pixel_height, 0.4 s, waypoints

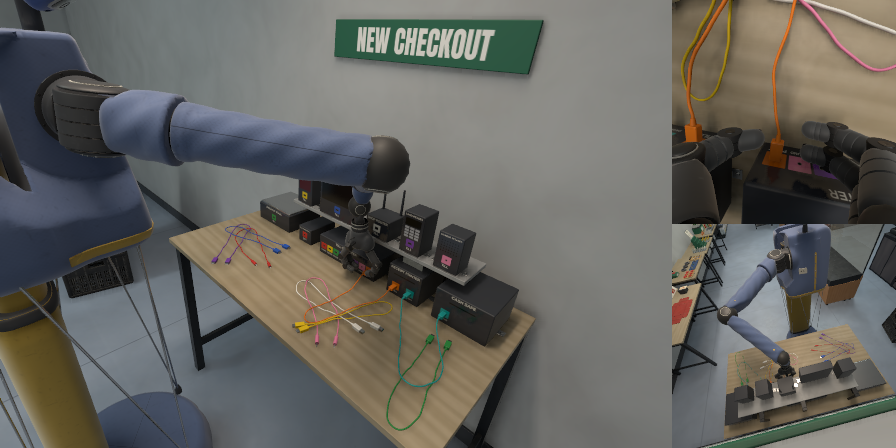R 137 739 1092, 10 99 -4, -77 10 63, 42, tips 0 -35 160, 15 30 160, -15 30 160. Base. Camera 787, 3 45 89, 100 -6 0

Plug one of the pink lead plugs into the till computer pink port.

R350270090506531510499t500502499i500501500m500500500 B500500499
